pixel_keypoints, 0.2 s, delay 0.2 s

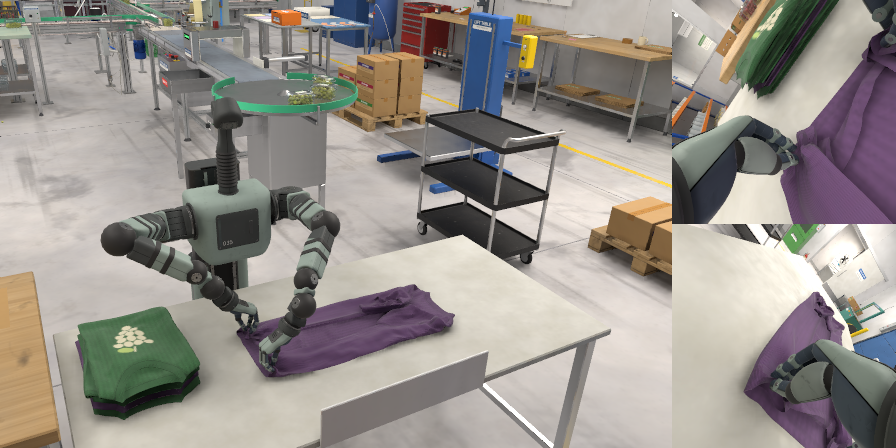R -275 319 1859, -1 90 43, 90 -18 40, 0, tips 11 35 104, 17 44 106, 4 47 106, -11 45 103. L -183 395 1708, 0 90 44, 91 -18 38, 0, tips 13 -36 105, 20 -46 106, 3 -45 106, -11 -45 103. Base. Camera 1925, 2 -90 -43

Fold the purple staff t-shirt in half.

R406604498400657495417649503t501480501i500519499m500518499r501519499 L430655498443703503424712495t500522499i497482499m500481499r501481499
